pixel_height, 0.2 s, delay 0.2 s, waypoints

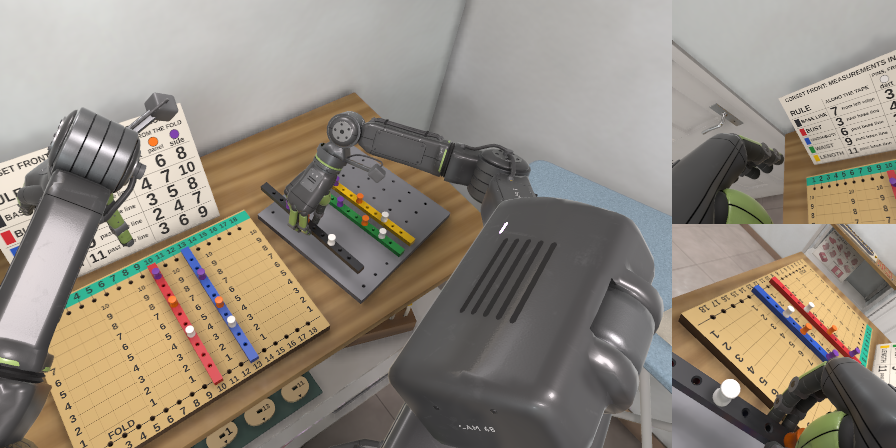R 7 888 648, 1 100 1, -71 1 -71, 13, tips 15 33 124, 24 61 125, 7 61 125, -10 41 57, -22 41 52. L -278 559 404, 0 100 0, 85 0 -52, 96, tips 15 12 123, 21 -106 124, 4 -106 125, -13 -107 122, -28 -104 102. Base. Camera 988, 6 81 59, 100 -7 0

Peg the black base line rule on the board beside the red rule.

R271245100500496500488t502518494i498491497m500491496r499501499l500501499 L091216430500500500500 B500499500
